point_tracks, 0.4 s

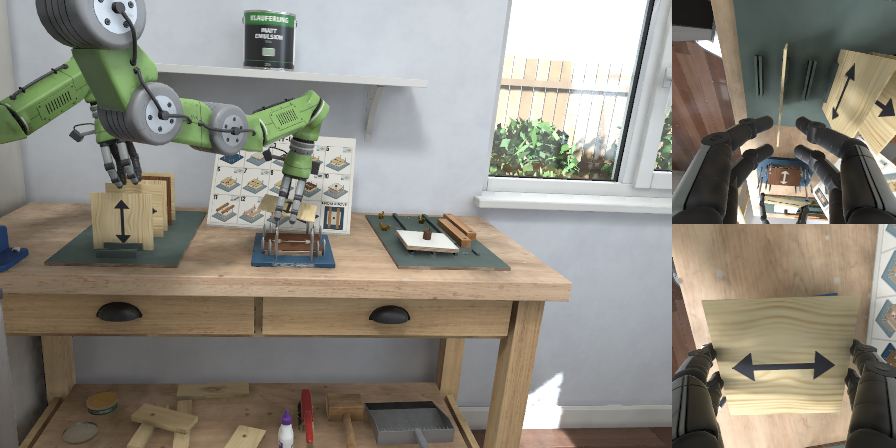R -120 -38 1332, -23 93 30, 2 -31 95, 126, tips 18 -77 144, 18 77 145, -18 77 145, -18 -77 144. L -490 -106 1243, 21 94 28, -16 -25 96, 24, tips 18 20 147, 18 -20 146, -18 -20 147, -18 20 146. Base. Camera 1323, 6 -96 -27
0: (297.3, 162.4, 1.296)
1: (284.4, 216.5, 1.263)
2: (290.4, 200.3, 1.402)
3: (0.018, -0.077, 0.144)
4: (0.018, 0.077, 0.145)
5: (-0.018, 0.077, 0.145)
6: (-0.018, -0.077, 0.144)
10: (110.4, 127.8, 1.209)
11: (129.3, 176.4, 1.264)
12: (125.3, 179.5, 1.222)
13: (0.018, 0.020, 0.147)
14: (0.018, -0.020, 0.146)
15: (-0.018, -0.020, 0.147)
16: (-0.018, 0.020, 0.146)
base: (0.000, 0.000, 0.000)

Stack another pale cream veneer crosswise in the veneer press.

0: (294.2, 181.3, 1.315)
1: (293.4, 235.8, 1.281)
2: (292.2, 219.6, 1.417)
3: (0.018, -0.069, 0.147)
4: (0.018, 0.066, 0.149)
5: (-0.018, 0.064, 0.149)
6: (-0.018, -0.065, 0.149)
10: (101.2, 132.7, 1.201)
11: (120.8, 181.3, 1.257)
12: (115.3, 185.0, 1.215)
13: (0.018, 0.020, 0.146)
